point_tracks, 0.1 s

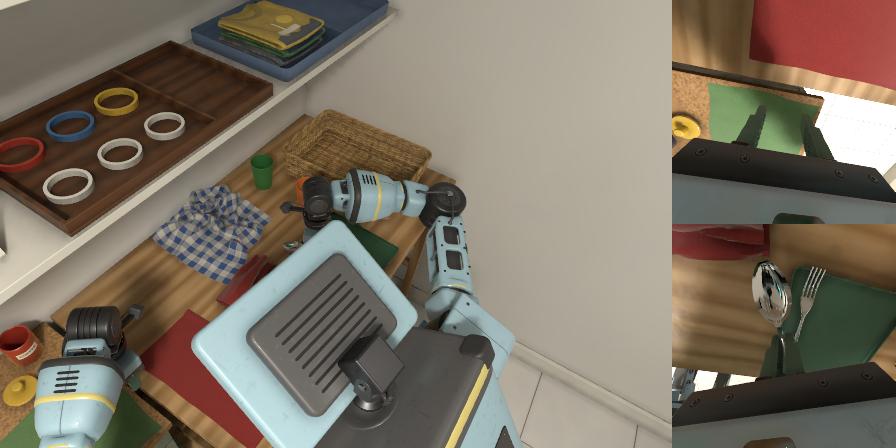R -56 73 1231, -6 67 74, 15 -73 67, 6. L -438 318 952, -8 67 74, 82 46 -33, 48. Base. Camera 1867, 7 -67 -74
0: (315.5, 220.0, 1.142)
1: (313.5, 253.6, 1.223)
2: (315.3, 246.3, 1.240)
10: (108.5, 348.7, 0.863)
11: (136.3, 384.8, 0.941)
12: (114.5, 366.3, 0.963)
base: (0.000, 0.000, 0.000)

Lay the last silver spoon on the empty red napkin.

0: (301.5, 228.3, 1.118)
1: (300.8, 261.4, 1.200)
2: (301.3, 255.4, 1.213)
10: (107.0, 349.7, 0.861)
11: (134.9, 385.8, 0.938)
12: (113.1, 367.3, 0.961)
